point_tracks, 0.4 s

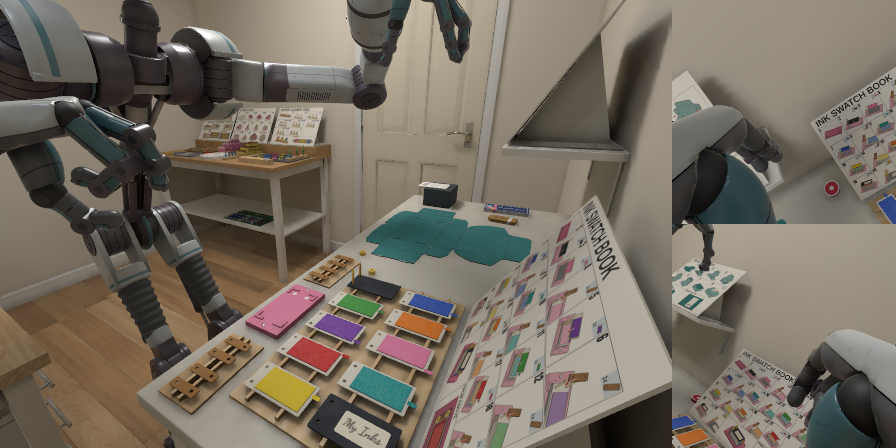R -221 -22 356, 59 67 45, 80 -53 -27, 36, tips 23 19 141, 23 97 143, 8 55 93. L 166 -338 639, 2 93 36, -84 -18 51, 119, tips 22 14 152, 30 -130 154, 6 -130 154. Base. Camera 412, -2 -93 -36
0: (24.9, 114.7, 0.301)
1: (120.6, 216.6, 0.364)
2: (152.6, 188.9, 0.348)
3: (0.023, 0.019, 0.141)
4: (0.023, 0.097, 0.143)
5: (0.008, 0.055, 0.093)
10: (422.8, -18.3, 0.596)
11: (386.0, 57.1, 0.674)
12: (454.0, 50.6, 0.604)
13: (0.022, 0.014, 0.152)
14: (0.030, -0.130, 0.154)
15: (0.006, -0.130, 0.154)
base: (0.000, 0.000, 0.000)

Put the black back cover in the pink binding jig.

0: (30.3, 120.8, 0.301)
1: (124.8, 222.0, 0.363)
2: (157.2, 194.4, 0.347)
5: (0.008, 0.054, 0.093)
10: (422.7, -18.4, 0.596)
11: (386.0, 57.0, 0.674)
12: (454.0, 50.4, 0.603)
